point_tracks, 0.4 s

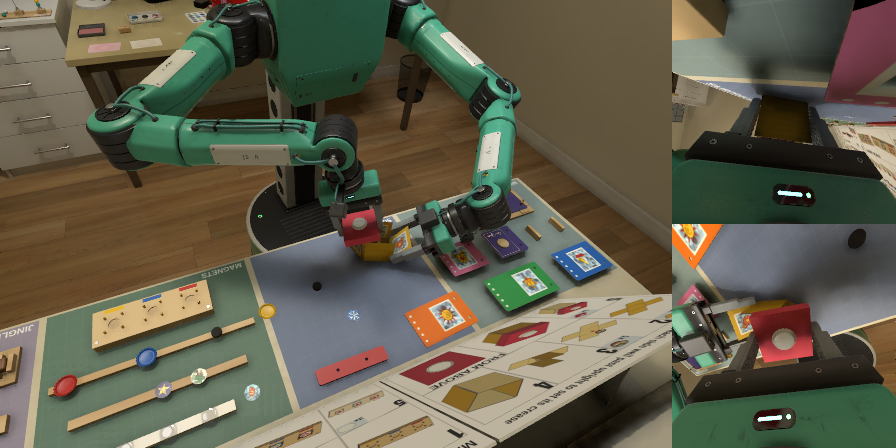R 49 4 731, 24 65 72, -97 19 14, 71. L 127 45 785, -85 38 37, 4 74 -67, 65. Base. Camera 624, 5 -67 -74
0: (346.4, 181.7, 0.645)
1: (380.9, 220.4, 0.725)
2: (337.5, 229.0, 0.738)
10: (444.9, 222.8, 0.741)
11: (395.6, 259.1, 0.757)
12: (389.8, 229.2, 0.814)
base: (0.000, 0.000, 0.000)

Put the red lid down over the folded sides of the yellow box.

0: (345.1, 182.5, 0.650)
1: (378.4, 221.7, 0.729)
2: (338.5, 229.0, 0.743)
10: (444.9, 222.8, 0.741)
11: (395.6, 259.0, 0.757)
12: (389.9, 229.3, 0.814)
